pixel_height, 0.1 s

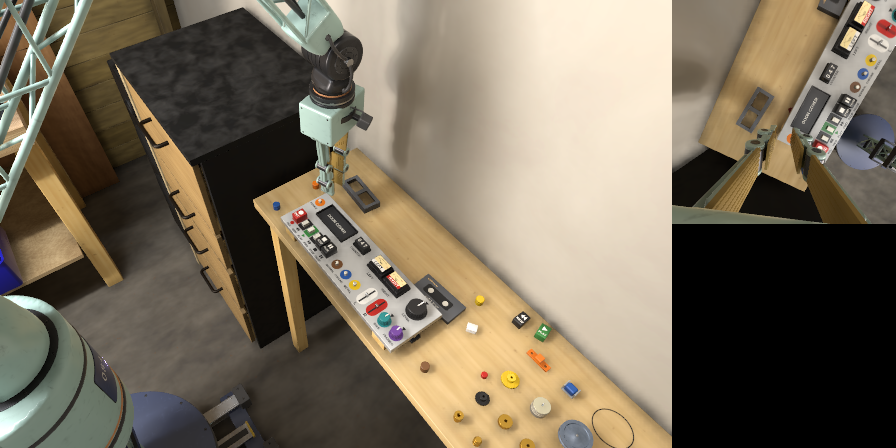R -25 840 815, -2 100 0, -58 -1 -81, 29. Base. Camera 947, -2 78 63, 100 2 0

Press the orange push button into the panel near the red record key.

R321167102501504499500 B500500500
